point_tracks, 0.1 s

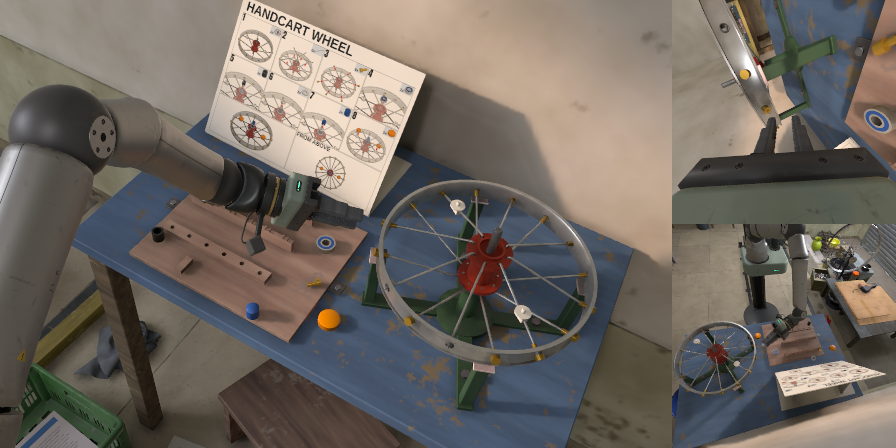R 26 -9 1078, 94 25 24, -32 37 87, 22. Camera 916, 9 -66 -75
0: (280.0, 197.7, 1.049)
1: (355.6, 212.3, 1.060)
2: (346.9, 221.9, 1.096)

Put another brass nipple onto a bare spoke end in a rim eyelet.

0: (277.4, 204.3, 1.027)
1: (351.4, 214.0, 1.065)
2: (339.2, 230.0, 1.091)
